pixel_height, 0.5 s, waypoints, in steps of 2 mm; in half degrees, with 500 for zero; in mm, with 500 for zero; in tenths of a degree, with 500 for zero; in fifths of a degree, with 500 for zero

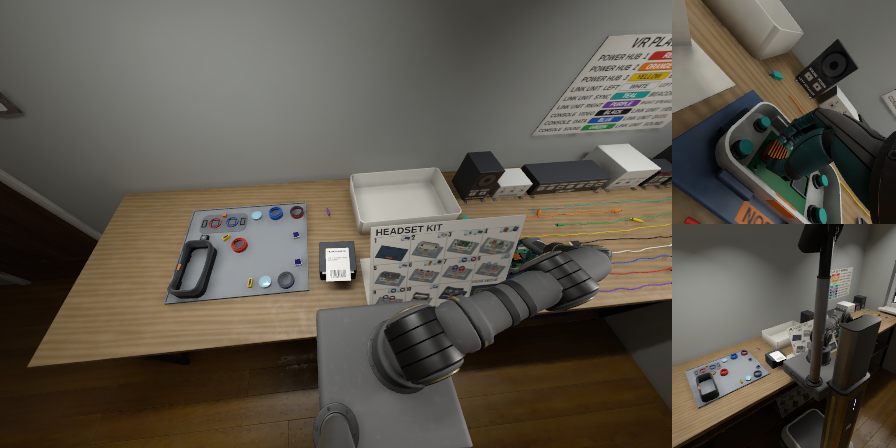R 623 720 368, 0 100 0, -12 0 99, 21, tips 12 22 104, 18 56 105, 3 56 105. Base. Head -5 55. Camera 1537, 0 82 57, 100 0 0

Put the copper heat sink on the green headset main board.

R515255409500500500506t500497500i500503500m500504500 B500500500
